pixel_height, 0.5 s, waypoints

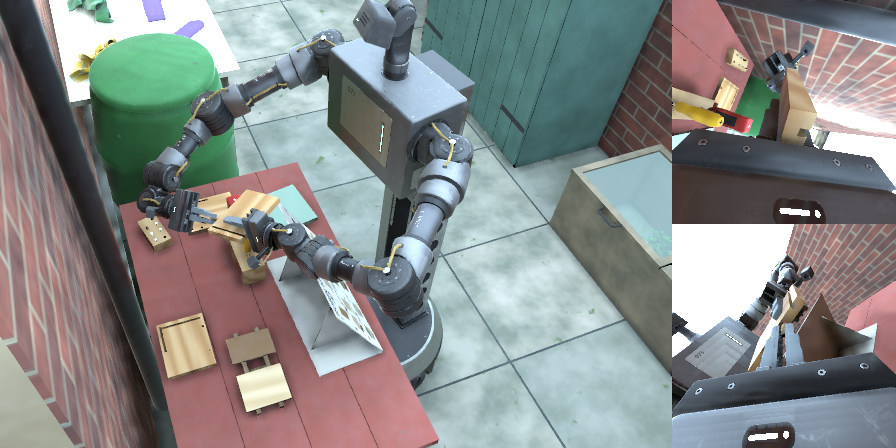R -281 1270 1117, 83 -27 -49, -19 68 -71, 6. L -224 1251 1084, -83 26 50, -22 -96 14, 15. Base. Camera 1576, 3 75 66, 100 -4 0

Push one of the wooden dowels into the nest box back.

R211218308500500500494 L230222325500500500485 B500500500
